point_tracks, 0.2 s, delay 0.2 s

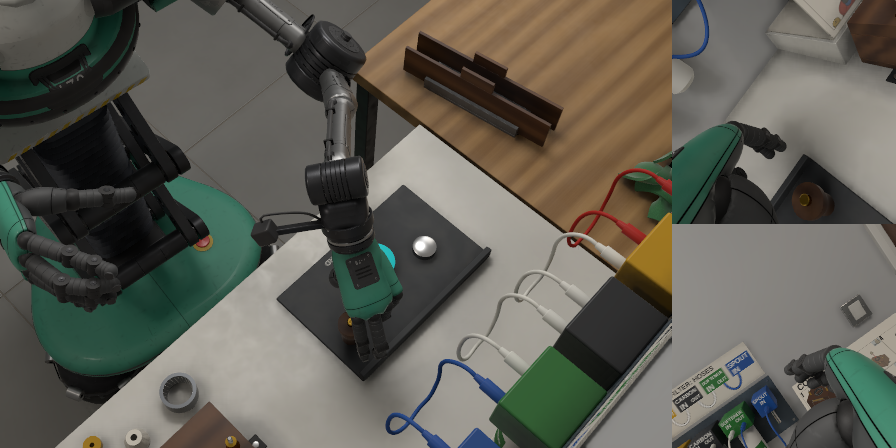R -218 9 811, 99 6 10, 4 67 -74, 96, tips 15 -12 123, 21 106 124, 4 106 125, -13 107 122, -28 104 102. L 24 123 1113, -2 41 91, -39 -84 37, 96, tips 15 10 124, 24 -103 125, 6 -105 126, -10 -41 66, -22 -39 59. Base. Camera 1128, 0 -48 -88
0: (-12.0, 225.0, 0.799)
1: (123.3, 194.3, 0.854)
2: (104.0, 274.2, 0.768)
3: (0.015, -0.012, 0.123)
4: (0.021, 0.106, 0.124)
5: (0.004, 0.106, 0.125)
6: (-0.013, 0.107, 0.122)
7: (-0.028, 0.104, 0.102)
10: (356.7, 282.8, 1.004)
11: (335.8, 276.5, 1.134)
12: (370.1, 352.3, 1.091)
13: (0.015, 0.010, 0.124)
14: (0.024, -0.103, 0.125)
15: (0.006, -0.105, 0.126)
16: (-0.010, -0.041, 0.066)
17: (-0.022, -0.039, 0.059)
base: (0.000, 0.000, 0.000)

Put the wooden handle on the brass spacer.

0: (-11.3, 225.2, 0.800)
1: (123.8, 194.5, 0.855)
2: (104.6, 274.3, 0.769)
10: (354.3, 291.9, 1.033)
11: (339.0, 295.6, 1.158)
12: (362.3, 347.4, 1.127)
13: (0.015, -0.008, 0.124)
14: (0.024, -0.081, 0.125)
15: (0.007, -0.085, 0.125)
16: (-0.010, -0.040, 0.066)
17: (-0.022, -0.040, 0.059)
